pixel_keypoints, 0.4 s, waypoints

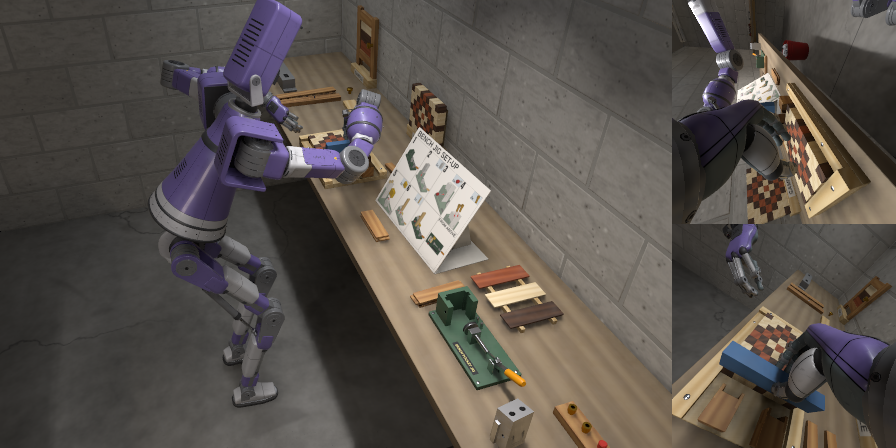R 52 -310 2115, -5 81 58, -32 -57 76, 19, tips 15 27 124, 24 61 126, 6 61 125, -10 43 56. L -153 -383 2239, 74 34 58, -34 -56 76, 35, tips 15 -22 125, 24 -71 125, 6 -72 125, -10 -40 66. Base. Camera 1966, 0 -81 -59

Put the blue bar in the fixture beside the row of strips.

R515328500514375503512370498t502513497i498490497m500495498r500500500 L436331500458347502462358498t500501500i500500500m500501500r500500499 B499490500
